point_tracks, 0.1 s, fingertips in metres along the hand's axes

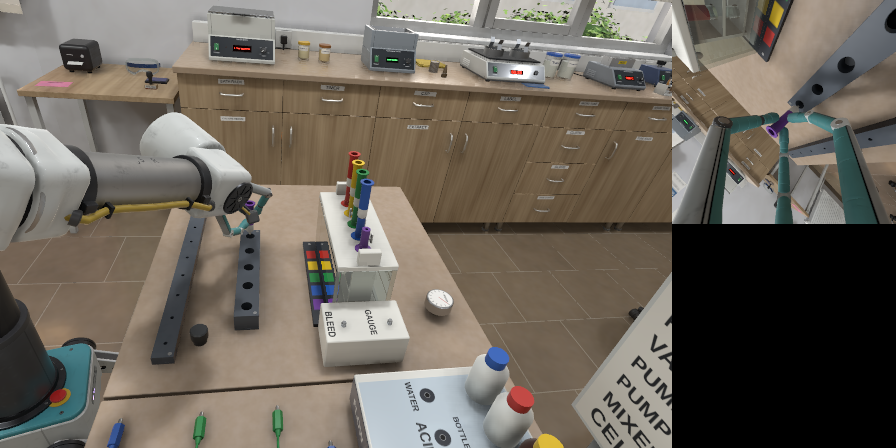R -175 -19 780, 7 25 97, -95 31 -1, 16, tips 0 -15 200, 11 6 199, -13 7 200. Base. Camera 526, 10 -83 -55
0: (226.6, 193.9, 0.664)
1: (255.6, 210.5, 0.780)
2: (238.4, 216.2, 0.779)
3 thumb: (0.000, -0.015, 0.200)
4 index: (0.011, 0.006, 0.199)
5 middle: (-0.013, 0.007, 0.200)
base: (0.000, 0.000, 0.000)

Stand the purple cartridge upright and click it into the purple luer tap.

0: (226.3, 195.1, 0.664)
1: (255.4, 211.0, 0.780)
2: (238.8, 216.6, 0.780)
3 thumb: (0.000, -0.014, 0.200)
4 index: (0.012, 0.006, 0.199)
5 middle: (-0.012, 0.005, 0.199)
